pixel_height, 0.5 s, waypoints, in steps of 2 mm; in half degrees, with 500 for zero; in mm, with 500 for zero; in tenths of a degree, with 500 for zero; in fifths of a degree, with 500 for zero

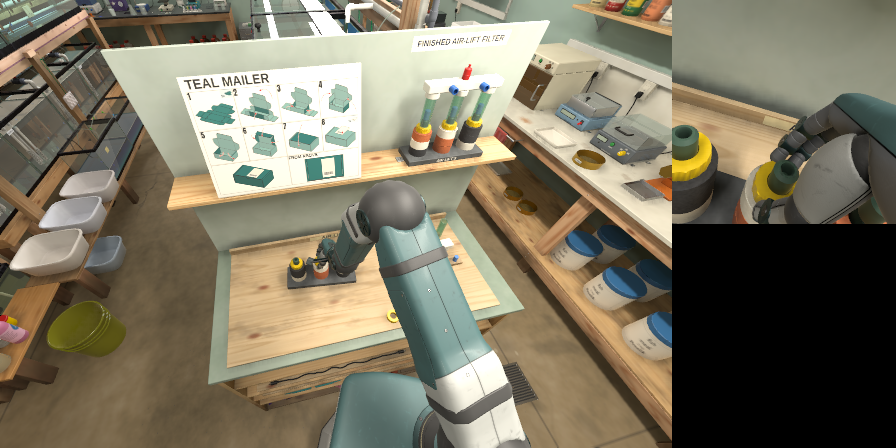R -59 802 518, -37 93 3, 5 -1 100, 36, tips 13 21 124, 22 70 126, 4 73 124. Base. Head 14 49. Camera 1808, 0 76 65, 100 0 0

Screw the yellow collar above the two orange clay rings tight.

R319259502499502500519t501489499i500514499m500513501 B500500500
